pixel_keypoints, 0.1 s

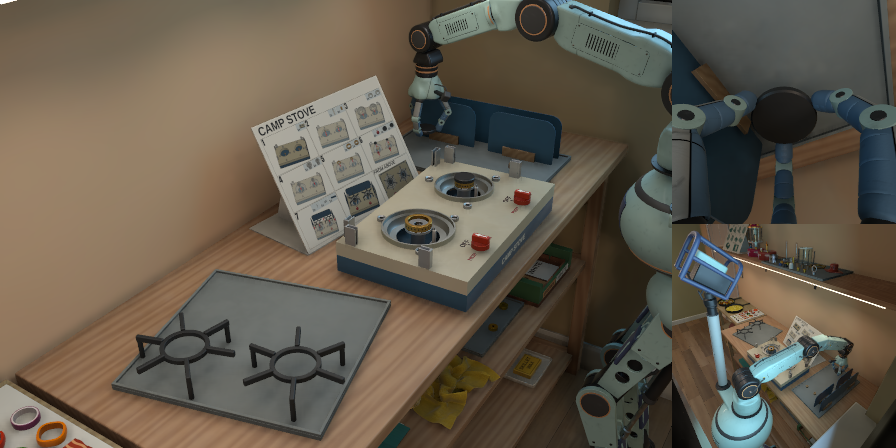R 245 -266 2121, 3 87 49, -100 2 3, 54, tips 0 -35 146, 31 18 146, -30 17 146. Base. Camera 1714, -4 -87 -49

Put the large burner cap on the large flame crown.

R590277478600341478578342478t500508497i489494496m510494497 B500500500
